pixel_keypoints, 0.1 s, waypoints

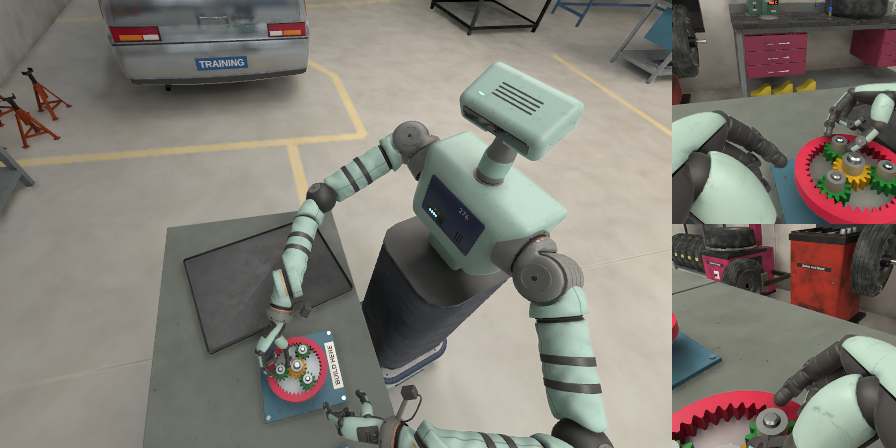R -134 345 734, 33 92 20, -83 39 -40, 17, tips 13 19 104, 13 60 105, 5 36 61. L 15 369 644, -30 -8 95, 94 -22 28, 40, tips 12 -3 104, 13 -75 106, 5 -36 62. Base. Camera 878, 8 -63 -77

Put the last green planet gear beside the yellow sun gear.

R423639474452697479433715470t500489500i500512500m500501500 L528825499520752501491770498t500499500i499499500m500500500 B500500500
